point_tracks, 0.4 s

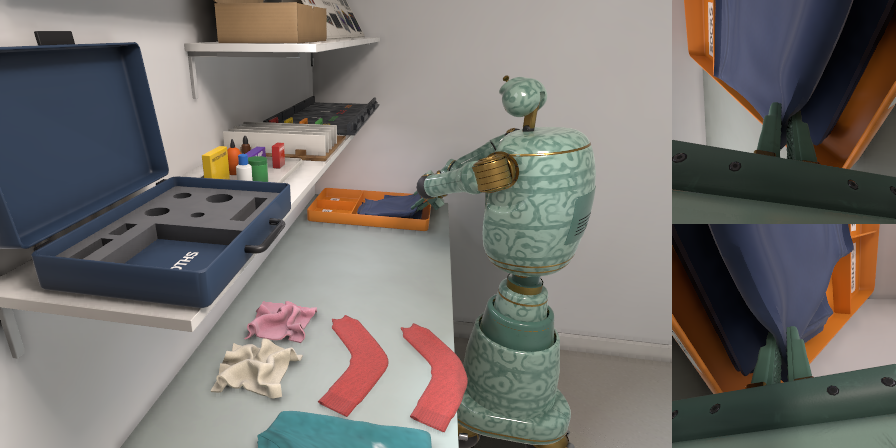R 388 -140 2234, -73 55 41, -65 -75 -15, 8. L 348 -67 2065, -72 56 41, 66 74 14, 8. Base. Camera 1606, 0 -92 -38
0: (436.8, 178.9, 2.185)
1: (418.1, 195.9, 2.236)
2: (414.4, 191.4, 2.232)
10: (435.8, 191.9, 2.015)
11: (415.8, 210.2, 2.067)
12: (411.8, 205.5, 2.063)
base: (0.000, 0.000, 0.000)

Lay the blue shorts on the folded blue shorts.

0: (437.5, 179.8, 2.186)
1: (418.8, 196.6, 2.237)
2: (415.6, 192.9, 2.233)
10: (436.7, 192.8, 2.015)
11: (416.6, 210.9, 2.067)
12: (413.1, 206.8, 2.064)
base: (0.000, 0.000, -0.001)
